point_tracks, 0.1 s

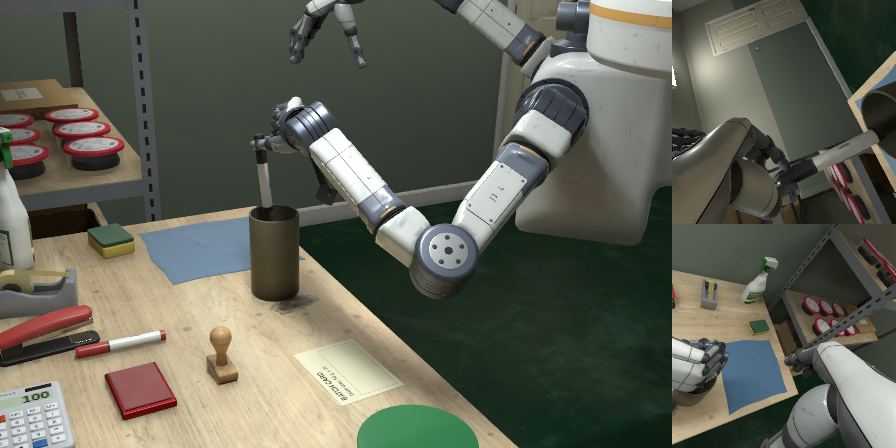R -14 -279 1279, -2 93 38, -95 -14 29, 96, tips 15 -12 123, 21 106 124, 4 106 125, -13 107 122, -28 104 102. L -122 -136 1257, -78 10 62, -56 35 -75, 6, tips 15 -33 124, 15 -63 125, 6 -45 63, -10 -43 56, -22 -42 51. Camera 624, 2 -93 -38
0: (327.3, -16.1, 1.233)
1: (359.3, 60.4, 1.261)
2: (294.7, 55.6, 1.296)
3: (0.015, -0.012, 0.123)
4: (0.021, 0.106, 0.124)
5: (0.004, 0.106, 0.125)
6: (-0.013, 0.107, 0.122)
7: (-0.028, 0.104, 0.102)
10: (316.9, 128.7, 1.183)
11: (256.9, 143.2, 1.247)
12: (266.8, 139.1, 1.267)
13: (0.015, -0.033, 0.124)
14: (0.015, -0.063, 0.125)
15: (0.006, -0.045, 0.063)
16: (-0.010, -0.043, 0.056)
17: (-0.022, -0.042, 0.051)

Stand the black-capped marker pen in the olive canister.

0: (327.3, -16.0, 1.233)
1: (359.2, 60.6, 1.262)
2: (294.7, 55.7, 1.296)
10: (317.8, 151.5, 1.197)
11: (259.8, 164.4, 1.264)
12: (267.2, 160.9, 1.279)
13: (0.016, -0.046, 0.120)
14: (0.018, -0.050, 0.121)
17: (-0.021, -0.042, 0.051)
